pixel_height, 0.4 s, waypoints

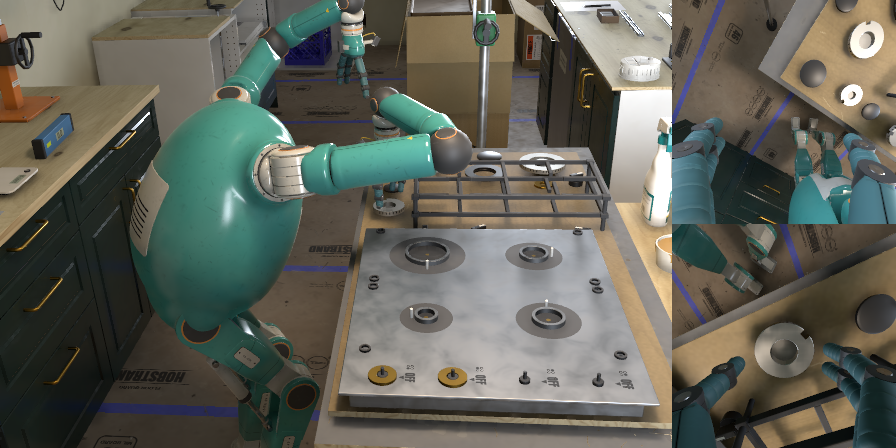R 89 805 1733, 0 100 0, 46 0 89, 85, tips 0 -52 145, 12 50 147, -12 50 147. L 18 638 2094, 0 100 1, 41 1 -91, 126, tips 0 75 145, 12 -74 147, -12 -74 147. Base. Camera 868, -2 45 89, 100 5 0

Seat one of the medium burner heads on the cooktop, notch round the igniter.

R387204033500500500501t500500500i500500500m500501500 L353085231 B500500500
